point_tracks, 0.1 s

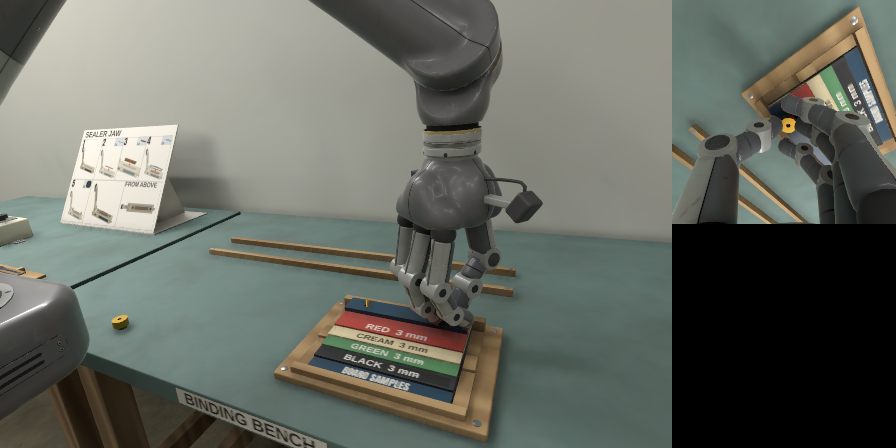R 138 92 467, 8 95 31, -90 21 -39, 14, tips 0 -14 174, 30 5 174, 0 23 179, -30 4 174. Base. Camera 302, -8 -95 -31
0: (450.1, 204.1, 0.430)
1: (459.9, 295.3, 0.474)
2: (438.1, 303.3, 0.461)
3: (0.000, -0.014, 0.174)
4: (0.030, 0.005, 0.174)
5: (0.000, 0.023, 0.179)
6: (-0.030, 0.004, 0.174)
base: (0.000, 0.000, 0.000)

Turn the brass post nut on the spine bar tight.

0: (451.0, 206.0, 0.429)
1: (457.4, 300.3, 0.467)
2: (441.4, 302.3, 0.466)
3: (0.000, -0.001, 0.169)
5: (0.000, 0.000, 0.171)
6: (-0.030, 0.003, 0.174)
